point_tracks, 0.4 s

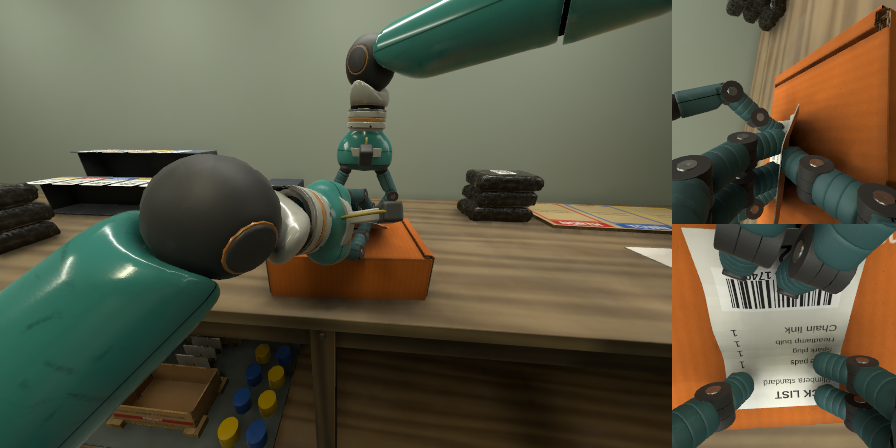R 45 -14 415, -2 92 39, -100 -4 3, 37, tips 0 -27 145, 12 26 146, -12 27 147. L 42 0 339, 48 2 88, 5 100 -5, 0, tips 0 5 144, 12 -6 146, -12 -7 146. Base. Head -2 23. Camera 1057, 0 -92 -38
0: (363.8, 147.5, 0.368)
1: (374.4, 216.2, 0.414)
2: (343.8, 215.1, 0.416)
3: (0.000, -0.027, 0.145)
4: (0.012, 0.026, 0.146)
5: (-0.012, 0.027, 0.147)
10: (320.6, 221.3, 0.234)
11: (363.2, 229.9, 0.339)
12: (362.4, 216.7, 0.340)
13: (0.000, 0.005, 0.144)
14: (0.012, -0.006, 0.146)
15: (-0.012, -0.007, 0.146)
base: (0.000, 0.000, 0.000)
head: (-0.041, 0.393)

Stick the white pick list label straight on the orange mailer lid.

0: (364.1, 155.1, 0.373)
1: (373.6, 222.4, 0.418)
2: (345.3, 221.4, 0.419)
3: (0.000, -0.024, 0.145)
4: (0.012, 0.024, 0.146)
5: (-0.012, 0.024, 0.146)
10: (320.4, 220.8, 0.234)
11: (363.0, 229.5, 0.339)
12: (362.2, 216.3, 0.340)
13: (0.000, -0.014, 0.133)
14: (0.012, 0.016, 0.134)
15: (-0.012, 0.010, 0.137)
